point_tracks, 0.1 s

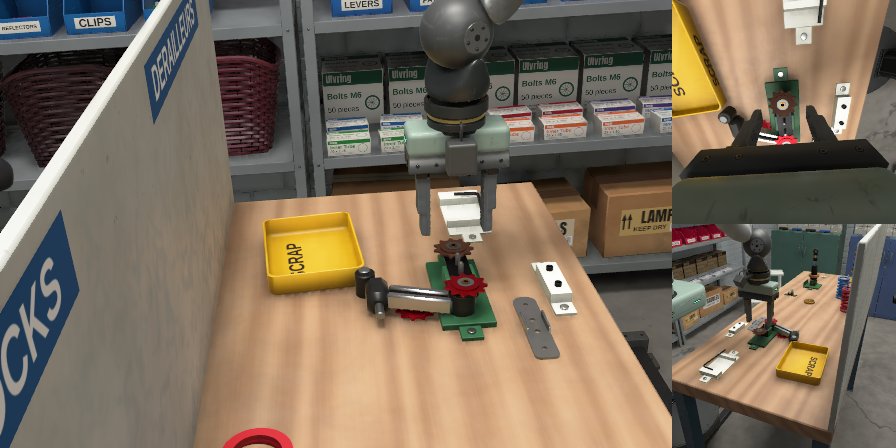R 139 -3 979, 6 89 45, 100 -7 1, 60. Camera 529, -6 -89 -46
0: (455.0, 123.1, 0.924)
1: (420.3, 222.6, 0.978)
2: (488.8, 217.7, 0.979)

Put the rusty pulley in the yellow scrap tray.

0: (452.9, 125.2, 0.928)
1: (418.4, 224.1, 0.983)
2: (486.6, 219.3, 0.983)
